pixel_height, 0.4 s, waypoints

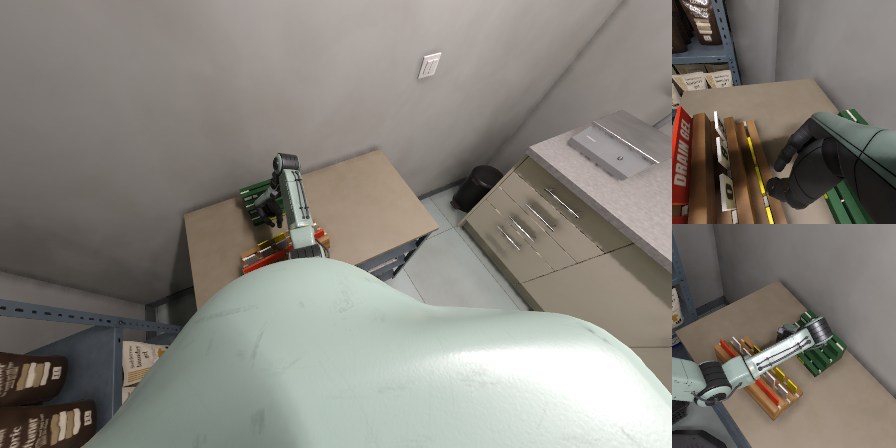R -247 779 440, 16 89 -43, -94 28 22, 2, tips 24 31 149, 27 60 147, 7 43 87, -12 40 81. Camera 889, 0 87 49, 100 0 0

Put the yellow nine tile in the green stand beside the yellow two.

R275225113497551503499t500500500i500500500m500500500r500500500
